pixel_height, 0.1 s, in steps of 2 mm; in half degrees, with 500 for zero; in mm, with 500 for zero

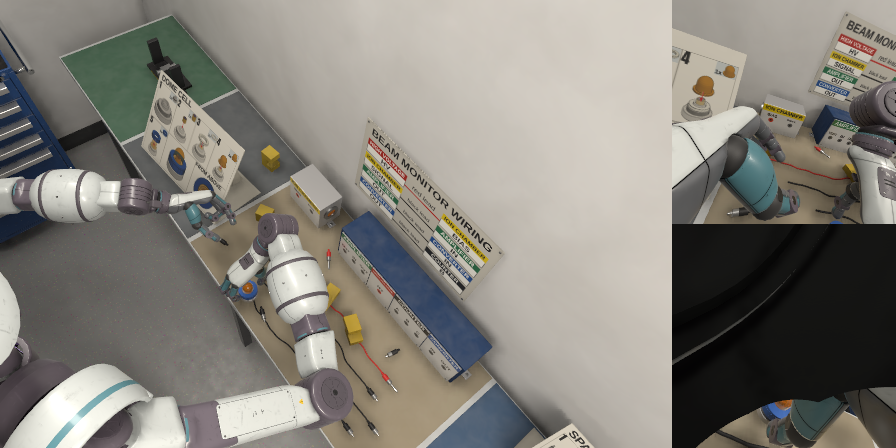R -151 1364 559, -1 100 0, -86 -1 -52, 62, tips 21 17 153, 33 99 155, 9 99 154. L -228 1264 702, 63 63 -46, -59 0 -81, 29, tips 21 -24 153, 22 -92 155, 9 -54 92. Camera 2293, 7 86 50, 100 -8 0

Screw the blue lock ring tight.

R246287463500500500491t500505500i500495500m500495500 L222227514500500500501t500500500i500499500m500500500
